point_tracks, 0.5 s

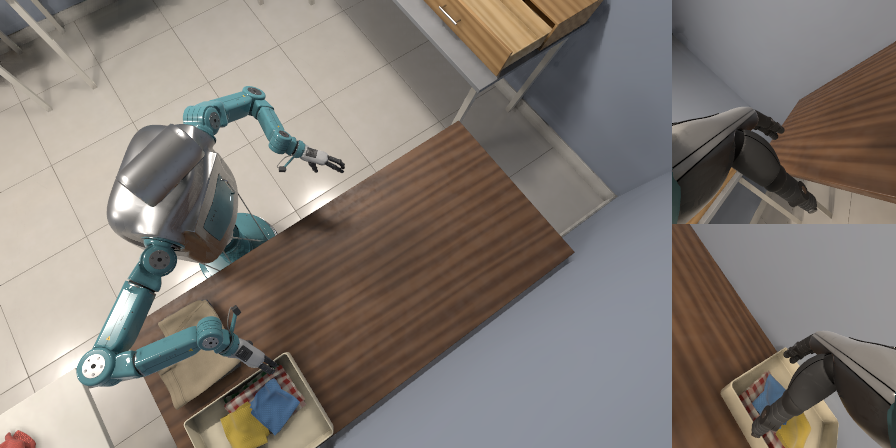R -239 410 1143, 5 36 93, 80 55 -25, 96, tips 15 -10 124, 21 104 125, 4 105 126. L -30 -211 1421, 41 33 85, -89 -4 45, 96, tips 16 10 124, 21 -104 125, 4 -104 126. Base. Camera 1487, 0 -29 -96
0: (248.6, 353.0, 1.031)
1: (245.2, 342.3, 1.158)
2: (272.8, 365.9, 1.129)
3: (0.015, -0.010, 0.124)
4: (0.021, 0.104, 0.125)
5: (0.004, 0.105, 0.126)
10: (313.1, 153.5, 1.319)
11: (314.5, 169.3, 1.447)
12: (340.8, 168.4, 1.395)
13: (0.016, 0.010, 0.124)
14: (0.021, -0.104, 0.125)
15: (0.004, -0.104, 0.126)
base: (0.000, 0.000, 0.000)

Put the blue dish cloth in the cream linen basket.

0: (247.2, 350.6, 1.033)
1: (245.4, 339.1, 1.161)
2: (271.2, 364.7, 1.129)
15: (0.004, -0.104, 0.125)
